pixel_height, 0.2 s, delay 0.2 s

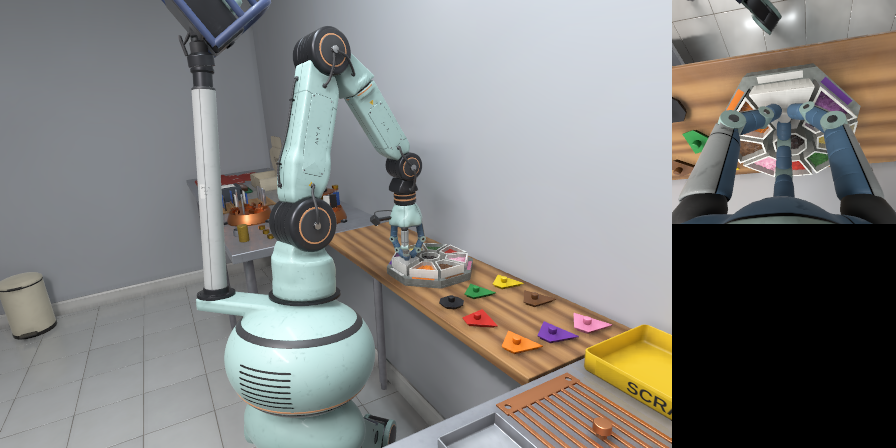R 162 446 1104, 0 100 1, 25 -1 97, 10, tips 0 -12 146, 11 7 146, -12 7 146. Camera 512, -3 29 96, 100 9 0

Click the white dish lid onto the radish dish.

R406251074500500500490t500513494i484490490m515491491
